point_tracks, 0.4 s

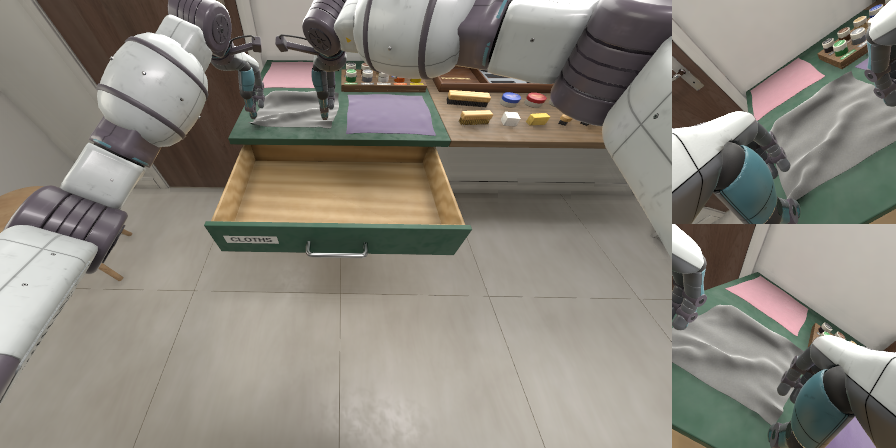R -31 -337 717, 0 63 78, 3 -78 63, 39, tips 21 28 153, 30 88 155, 6 88 155. L -236 -342 724, 0 63 78, -2 78 -63, 40, tips 22 -28 153, 30 -88 154, 6 -88 154. Base. Camera 1223, 0 -62 -79
0: (322.7, 58.8, 0.623)
1: (323.6, 111.4, 0.698)
2: (324.7, 101.5, 0.735)
3: (0.021, 0.028, 0.153)
4: (0.030, 0.088, 0.155)
5: (0.006, 0.088, 0.155)
10: (242.1, 58.6, 0.631)
11: (251.7, 110.8, 0.705)
12: (256.4, 100.9, 0.743)
13: (0.022, -0.028, 0.153)
14: (0.030, -0.088, 0.154)
15: (0.006, -0.088, 0.154)
base: (0.000, 0.000, 0.000)

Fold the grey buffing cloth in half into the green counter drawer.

0: (322.5, 59.1, 0.630)
1: (323.4, 111.3, 0.704)
2: (324.5, 101.4, 0.742)
3: (0.021, 0.029, 0.153)
10: (242.5, 59.2, 0.636)
11: (252.0, 111.0, 0.711)
12: (256.6, 101.1, 0.748)
14: (0.030, -0.088, 0.155)
15: (0.006, -0.089, 0.154)
